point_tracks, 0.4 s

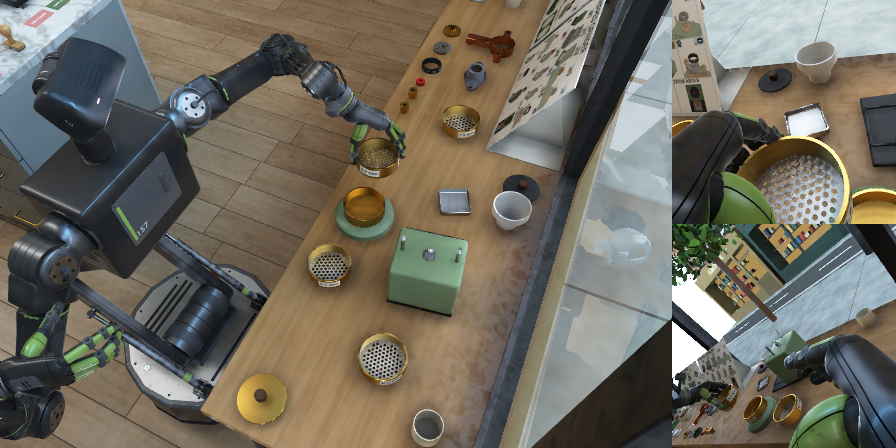R -412 157 883, 41 -68 61, 91 27 -31, 96, tips 15 -12 123, 21 106 124, 4 106 125, -13 107 122, -28 104 102. L 95 -158 1250, 13 80 58, -99 15 2, 95, tips 17 8 123, 22 -104 125, 4 -100 125, -15 -93 122, -28 -94 108. Base. Camera 1085, -5 -57 -82
0: (28.2, 381.5, 0.809)
1: (57.1, 307.6, 0.901)
2: (111.4, 330.4, 0.865)
3: (0.015, -0.012, 0.123)
4: (0.021, 0.106, 0.124)
5: (0.004, 0.106, 0.125)
6: (-0.013, 0.107, 0.122)
7: (-0.028, 0.104, 0.102)
10: (371.1, 107.1, 1.180)
11: (351.6, 158.8, 1.252)
12: (400.6, 151.2, 1.249)
13: (0.017, 0.008, 0.123)
14: (0.022, -0.104, 0.125)
15: (0.004, -0.100, 0.125)
16: (-0.015, -0.093, 0.122)
17: (-0.028, -0.094, 0.108)
base: (0.000, 0.000, 0.000)

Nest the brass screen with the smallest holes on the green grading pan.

0: (28.1, 381.6, 0.809)
1: (57.0, 307.7, 0.901)
2: (111.3, 330.6, 0.865)
10: (355.8, 125.2, 1.182)
11: (338.4, 174.4, 1.254)
12: (381.5, 170.7, 1.247)
13: (0.012, -0.009, 0.123)
14: (0.022, -0.089, 0.128)
15: (0.004, -0.085, 0.125)
16: (-0.013, -0.081, 0.122)
17: (-0.028, -0.095, 0.107)
